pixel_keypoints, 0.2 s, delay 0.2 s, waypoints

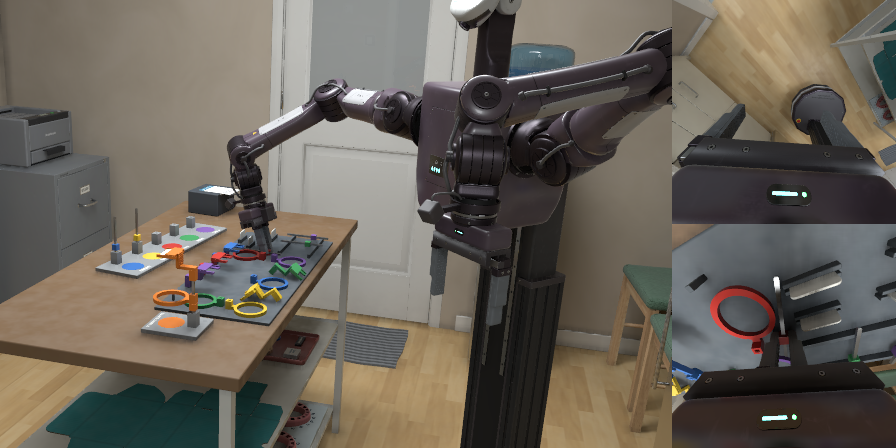R -191 70 2000, 24 96 11, 47 -22 86, 13. L 186 110 1047, -5 96 28, -53 -26 80, 110. Base. Camera 661, 5 -96 -28

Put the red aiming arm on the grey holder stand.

R419468499428531501431529496 L636494500598590500659637500 B500500500
